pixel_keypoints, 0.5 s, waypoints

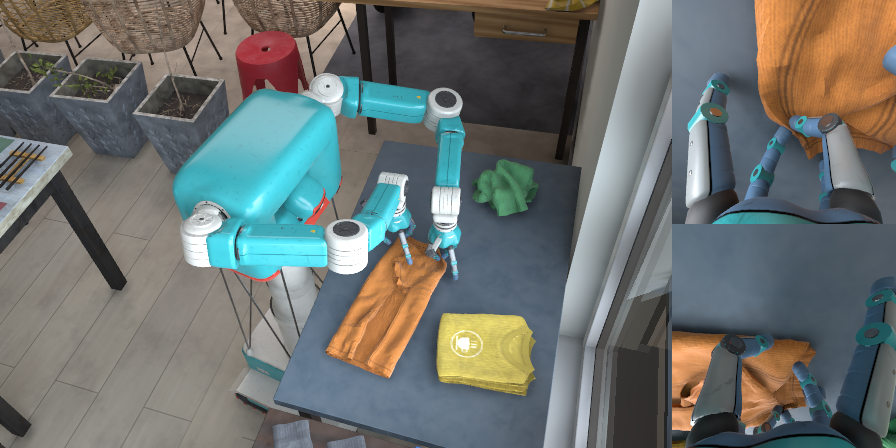R 168 39 1747, 13 62 77, 94 -31 10, 34, tips 0 -24 123, 96 0 108, 0 24 123, -96 0 109. L 292 86 1710, 10 67 73, -95 27 -12, 1, tips 0 17 121, 75 0 122, 0 3 121, -75 0 122. Base. Camera 1369, -12 -66 -74

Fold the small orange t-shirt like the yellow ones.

R557483504552529503567521503t500502500i499500501m500499500r500500500 L607503502605547502609545501t500473481i500500500m500534460r500500500 B500500500
